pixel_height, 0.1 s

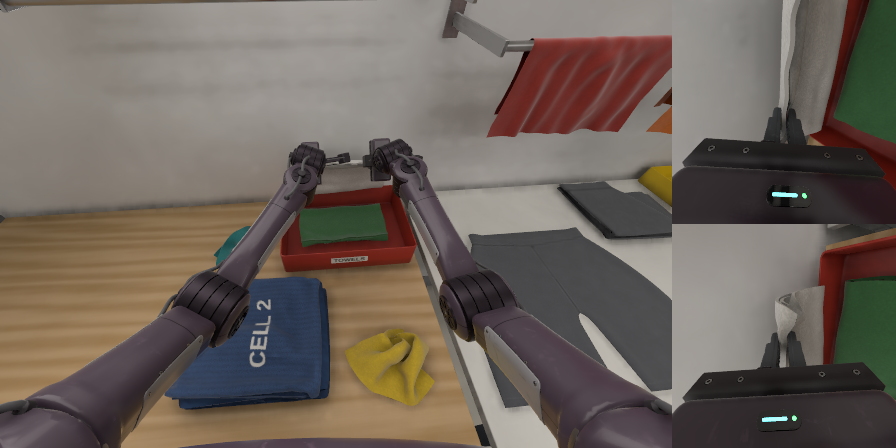R 110 489 688, -11 63 77, 6 78 -63, 11. L -70 488 671, -4 63 78, 6 78 -62, 8. Base. Head 0 48. Camera 712, 0 75 66, 100 0 0

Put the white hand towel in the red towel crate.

R370167204500500500496 L313170205500500500497 B500500500 E500500
